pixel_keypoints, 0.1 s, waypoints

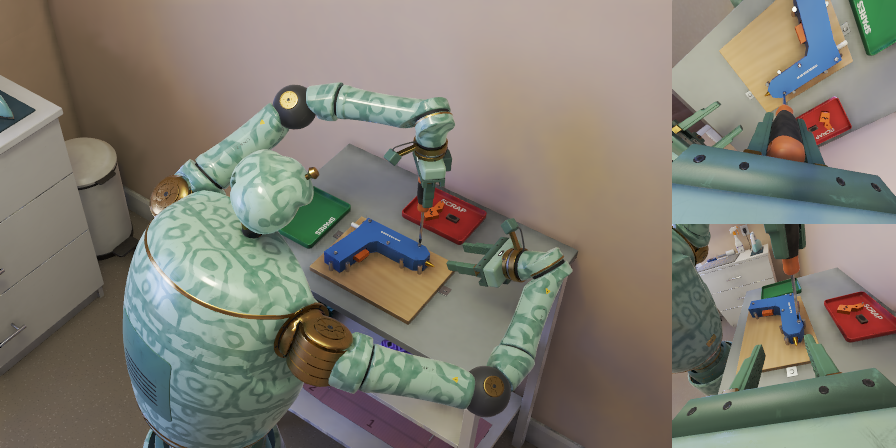R 266 70 1910, -73 -9 68, 60 -56 57, 56. L 192 -60 1925, 0 72 69, -12 -69 71, 30. Base. Camera 1514, 0 -71 -70

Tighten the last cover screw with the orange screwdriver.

R671557501614563500632532501 L591391501584452494590459508 B500500500
